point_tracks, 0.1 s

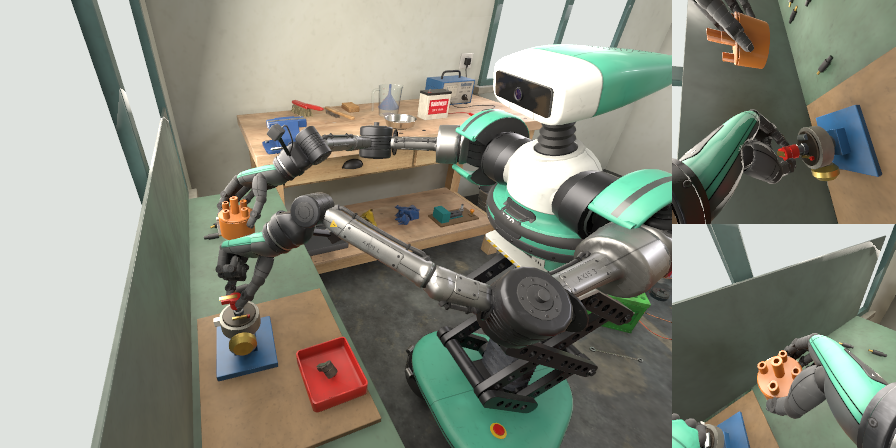R -212 -17 733, -36 93 -11, -85 -28 44, 65, tips 14 5 124, 21 85 125, 5 86 125, -12 81 122, -27 81 110. L -178 129 608, -38 93 0, 74 30 -59, 8, tips 15 -30 124, 15 -61 126, 6 -45 63, -10 -42 56, -22 -42 51. Base. Camera 587, 0 -84 -54
0: (257.2, 164.1, 0.746)
1: (250.4, 220.7, 0.714)
2: (221.7, 210.0, 0.752)
3: (0.014, 0.005, 0.124)
4: (0.021, 0.085, 0.125)
5: (0.005, 0.086, 0.125)
6: (-0.012, 0.081, 0.122)
7: (-0.027, 0.081, 0.110)
10: (260.0, 233.2, 0.609)
11: (238.8, 299.4, 0.600)
12: (229.8, 292.5, 0.617)
13: (0.015, -0.030, 0.124)
14: (0.015, -0.061, 0.126)
15: (0.006, -0.045, 0.063)
16: (-0.010, -0.042, 0.056)
17: (-0.022, -0.042, 0.051)
base: (0.000, 0.000, 0.000)

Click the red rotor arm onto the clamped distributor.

0: (257.3, 163.9, 0.746)
1: (247.9, 219.6, 0.718)
2: (224.1, 210.7, 0.749)
3: (0.017, 0.053, 0.112)
4: (0.019, 0.057, 0.121)
5: (0.006, 0.070, 0.122)
6: (-0.012, 0.074, 0.121)
10: (260.5, 235.7, 0.612)
11: (238.2, 300.6, 0.605)
12: (231.7, 295.8, 0.617)
13: (0.017, -0.049, 0.118)
14: (0.019, -0.042, 0.119)
16: (-0.010, -0.042, 0.057)
17: (-0.022, -0.042, 0.050)
